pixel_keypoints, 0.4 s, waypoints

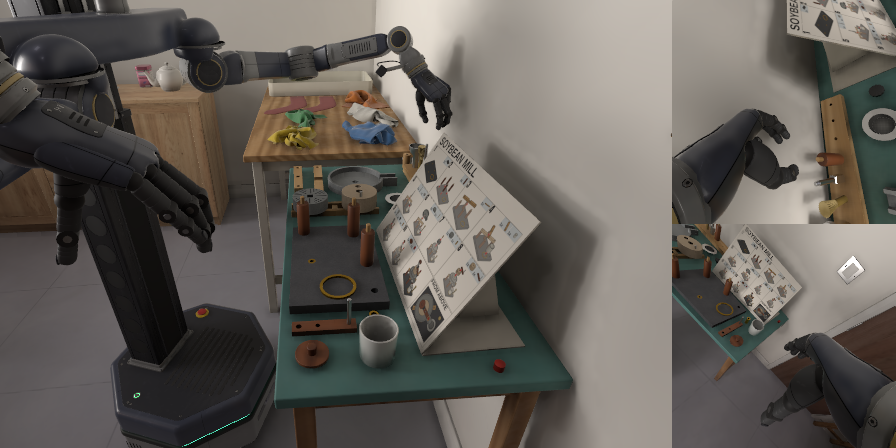R -189 16 379, 0 86 51, 94 -18 29, 96, tips 15 -12 123, 21 106 124, 4 106 125, -13 107 122, -28 104 102. L 277 -292 1138, 24 73 64, -56 -43 71, 42, tips 15 -18 124, 23 -75 125, 6 -76 125, -10 -40 66, -22 -40 59. Base. Camera 1301, -1 -86 -51

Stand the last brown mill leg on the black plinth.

R263337502 L588334552586384545600392552t500500500i500501500r500500500l500500500 B500500500
